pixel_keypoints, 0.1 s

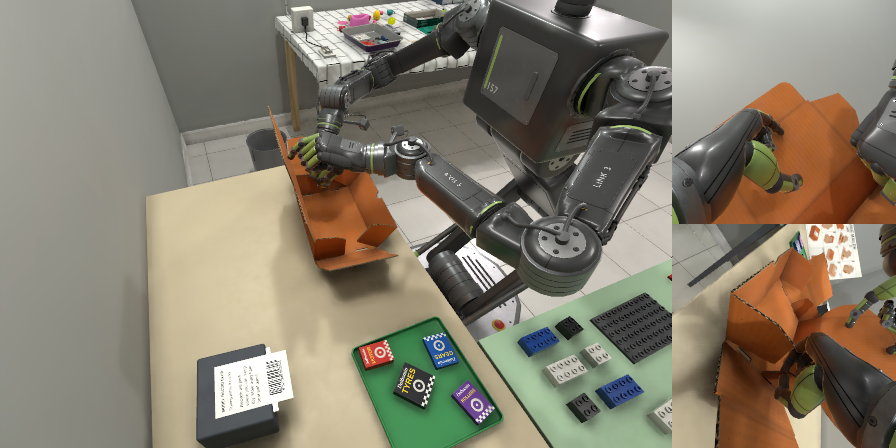R -54 -106 921, -46 70 54, 25 69 -68, 0, tips 17 36 105, 20 50 107, 7 45 63, -10 43 56, -22 42 51. L -62 -120 740, -70 39 60, 69 58 43, 46, tips 15 -4 124, 15 -87 125, 6 -44 75, -10 -40 66, -21 -39 60. Base. Camera 1415, 1 -69 -73

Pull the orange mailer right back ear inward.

R500389509478440510480447510t503517490i503484488m500500500r500500500l500500500 L496378501470439503445406498t500500500i500499500m500500500r500500500l500500500 B500500500
